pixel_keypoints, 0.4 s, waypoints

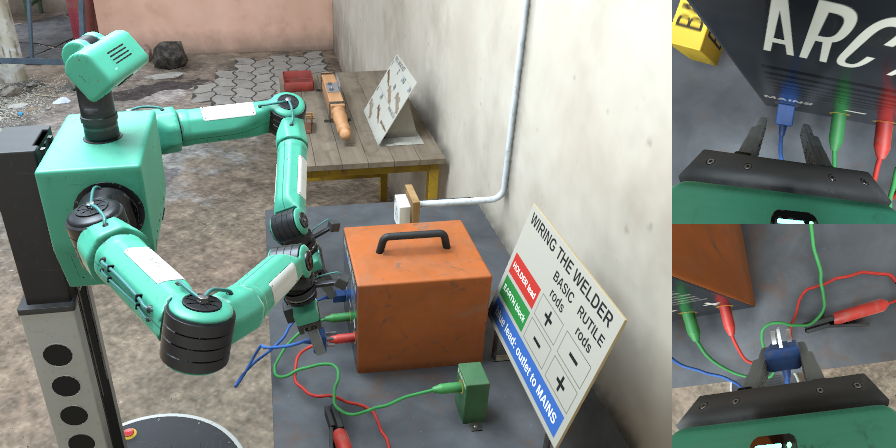R -37 248 1450, 26 82 50, 12 49 -86, 40. L -16 157 1725, 45 74 50, 12 50 -86, 49. Base. Camera 1089, -1 -87 -49

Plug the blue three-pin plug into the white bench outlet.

R458587523472641519475662526 L458493489482560488479535492 B500500500
